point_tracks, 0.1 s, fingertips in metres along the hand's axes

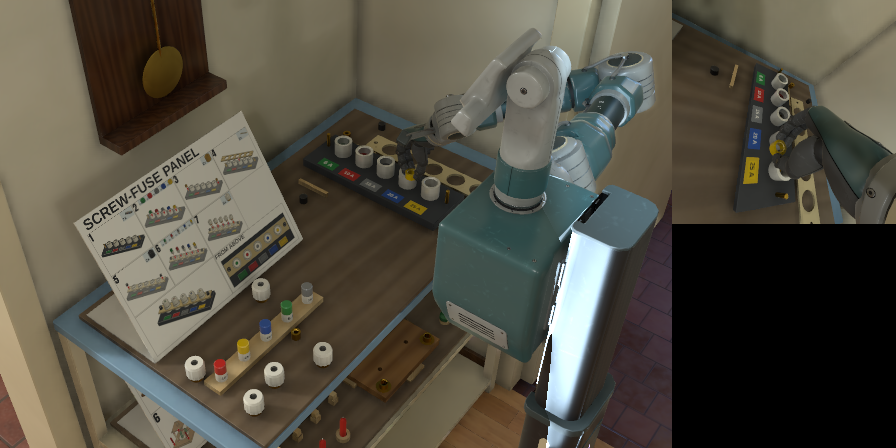R 162 -113 1910, 0 75 67, -48 -59 65, 18, tips 15 30 124, 23 64 125, 6 62 125, -10 42 56, -22 42 51. Base. Camera 1309, 0 -74 -67
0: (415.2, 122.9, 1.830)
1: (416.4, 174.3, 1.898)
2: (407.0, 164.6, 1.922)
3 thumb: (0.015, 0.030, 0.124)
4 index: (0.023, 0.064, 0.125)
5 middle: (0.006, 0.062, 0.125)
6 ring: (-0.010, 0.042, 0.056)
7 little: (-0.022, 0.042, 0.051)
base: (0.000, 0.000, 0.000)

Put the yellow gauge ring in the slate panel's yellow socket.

0: (423.6, 121.5, 1.832)
1: (421.9, 170.9, 1.905)
2: (417.8, 164.5, 1.921)
3 thumb: (0.016, 0.045, 0.120)
4 index: (0.022, 0.055, 0.123)
5 middle: (0.006, 0.056, 0.123)
6 ring: (-0.011, 0.042, 0.057)
7 little: (-0.021, 0.042, 0.051)
